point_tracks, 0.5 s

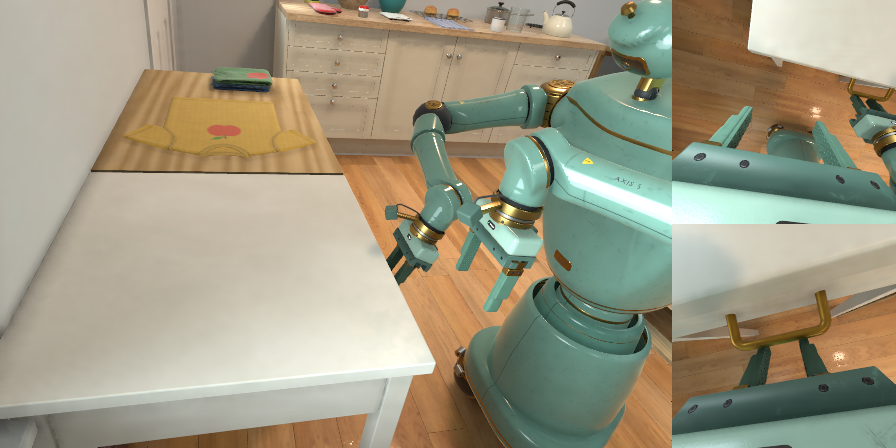R 115 116 947, -51 77 39, -20 -55 81, 40. L 221 92 685, -22 83 51, -21 -55 81, 85. Base. Camera 1280, 12 -83 -54
0: (421.0, 234.6, 0.899)
1: (392.7, 285.8, 0.922)
2: (384.5, 267.9, 0.971)
10: (508.6, 217.2, 0.624)
11: (461.7, 261.0, 0.728)
12: (493.3, 305.2, 0.643)
base: (0.000, 0.000, 0.000)

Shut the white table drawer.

0: (418.9, 234.6, 0.898)
1: (390.5, 285.9, 0.921)
2: (382.5, 267.9, 0.969)
